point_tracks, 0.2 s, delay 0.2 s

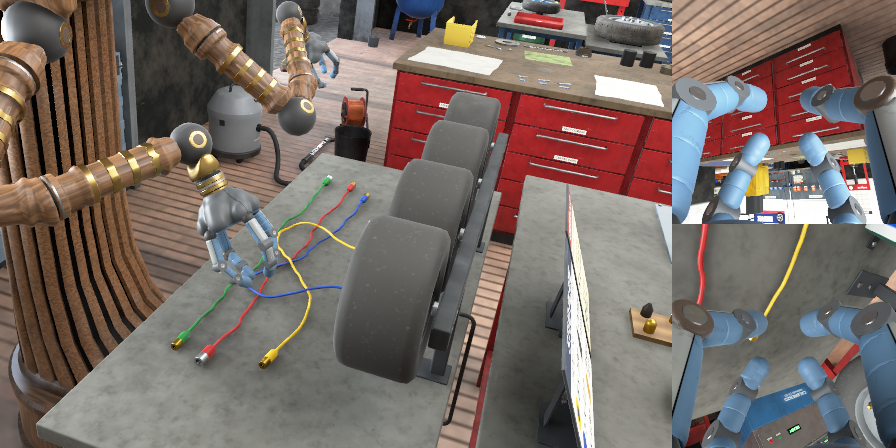R -158 94 1248, 44 88 17, 63 -17 -76, 48, tips 0 -34 179, 33 0 178, 0 33 178, -34 0 179. L -46 -521 2184, 37 50 78, -93 16 33, 47, tips 0 33 179, 34 0 179, 0 -33 179, -34 0 179. Base. Camera 829, 10 -88 -47
0: (229.0, 217.1, 1.228)
1: (248.0, 271.5, 1.274)
2: (266.0, 267.8, 1.223)
3: (0.000, -0.034, 0.179)
4: (0.033, 0.000, 0.178)
5: (0.000, 0.033, 0.178)
6: (-0.034, 0.000, 0.179)
10: (308.5, 50.7, 2.090)
11: (313.3, 77.5, 2.195)
12: (330.9, 73.0, 2.173)
13: (0.000, 0.033, 0.179)
14: (0.034, 0.000, 0.179)
15: (0.000, -0.033, 0.179)
16: (-0.034, 0.000, 0.179)
base: (0.000, 0.000, 0.000)

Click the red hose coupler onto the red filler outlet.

0: (214.4, 225.0, 1.179)
1: (228.6, 281.6, 1.229)
2: (240.8, 284.9, 1.170)
5: (0.000, 0.033, 0.179)
10: (308.5, 50.7, 2.090)
11: (313.3, 77.6, 2.195)
12: (330.9, 73.0, 2.173)
13: (0.000, 0.033, 0.178)
14: (0.033, 0.000, 0.179)
16: (-0.033, 0.000, 0.179)
